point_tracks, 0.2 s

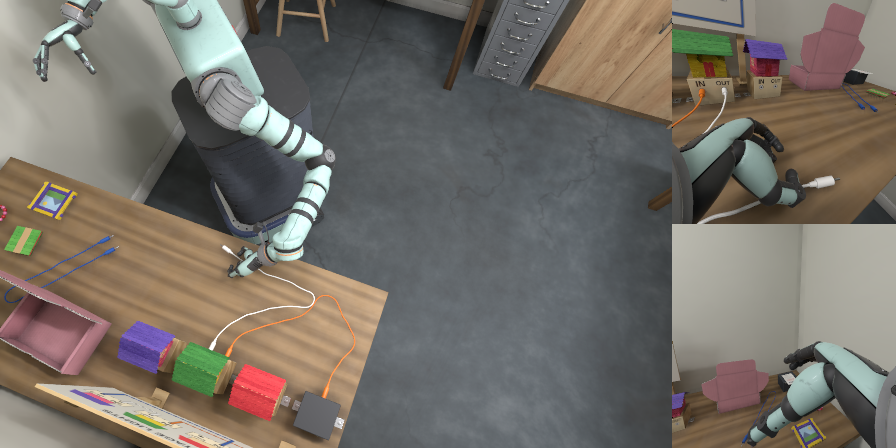R -616 -347 975, 17 94 29, -87 28 -40, 81, tips 13 -10 103, 18 89 104, 3 90 105. L -293 103 1222, -63 -16 76, 49 -84 24, 17, tips 14 -19 90, 14 -60 91, 5 -37 62. Base. Camera 1210, 0 -38 -92
0: (48.2, 15.5, 0.940)
1: (91.3, 69.1, 0.995)
2: (42.0, 75.1, 0.955)
3: (0.013, -0.010, 0.103)
4: (0.018, 0.089, 0.104)
5: (0.003, 0.090, 0.105)
10: (253.9, 268.7, 1.131)
11: (237.1, 253.3, 1.227)
12: (230.0, 264.4, 1.218)
13: (0.014, -0.019, 0.090)
14: (0.014, -0.060, 0.091)
15: (0.005, -0.037, 0.062)
base: (0.000, 0.000, 0.000)

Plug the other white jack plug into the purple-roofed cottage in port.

0: (48.3, 15.4, 0.940)
1: (91.2, 69.1, 0.995)
2: (41.9, 75.0, 0.955)
10: (253.1, 268.5, 1.134)
11: (237.7, 252.0, 1.230)
12: (230.2, 262.7, 1.222)
